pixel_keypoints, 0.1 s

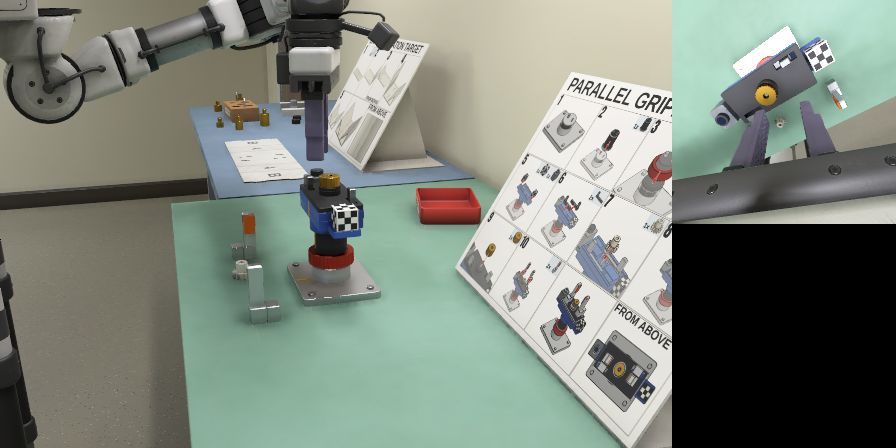R -23 -95 869, 1 95 31, -9 31 -95, 34. Base. Camera 367, -2 -95 -31

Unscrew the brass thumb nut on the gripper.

R490247521494386520488401521 B500500500
